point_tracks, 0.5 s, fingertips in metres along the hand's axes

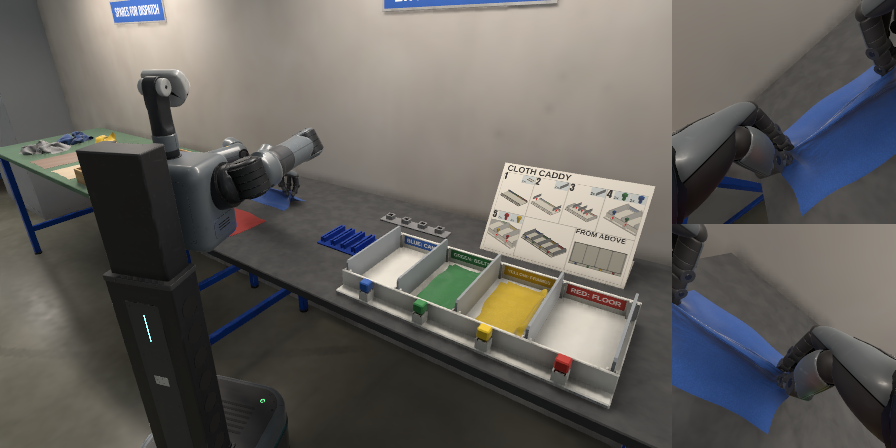R -207 -133 1879, 3 91 42, 67 -33 67, 0, tips 15 44 122, 24 54 126, 6 58 124, -13 50 121. L -344 -180 1990, 4 91 42, -68 34 -65, 0, tips 15 -41 122, 24 -53 126, 6 -58 123, -13 -49 121. Base. Camera 728, -4 -90 -43
0: (284.4, 165.0, 1.829)
1: (284.9, 192.6, 1.873)
2: (288.4, 191.3, 1.886)
3 thumb: (0.015, 0.044, 0.122)
4 index: (0.024, 0.054, 0.126)
5 middle: (0.006, 0.058, 0.124)
6 ring: (-0.013, 0.050, 0.121)
10: (255.9, 157.6, 1.940)
11: (257.3, 183.8, 1.984)
12: (260.8, 182.6, 1.997)
13 thumb: (0.015, -0.041, 0.122)
14 index: (0.024, -0.053, 0.126)
15 middle: (0.006, -0.058, 0.123)
16 ring: (-0.013, -0.049, 0.121)
base: (0.000, 0.000, 0.000)

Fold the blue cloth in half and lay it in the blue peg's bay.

0: (284.2, 163.3, 1.825)
1: (284.8, 191.0, 1.869)
2: (288.3, 189.7, 1.882)
3 thumb: (0.022, 0.072, 0.107)
4 index: (0.022, 0.030, 0.115)
5 middle: (0.006, 0.052, 0.120)
10: (255.6, 155.8, 1.936)
11: (257.0, 182.1, 1.980)
12: (260.6, 180.9, 1.993)
13 thumb: (0.021, -0.070, 0.106)
14 index: (0.022, -0.029, 0.114)
15 middle: (0.006, -0.051, 0.120)
16 ring: (-0.013, -0.048, 0.121)
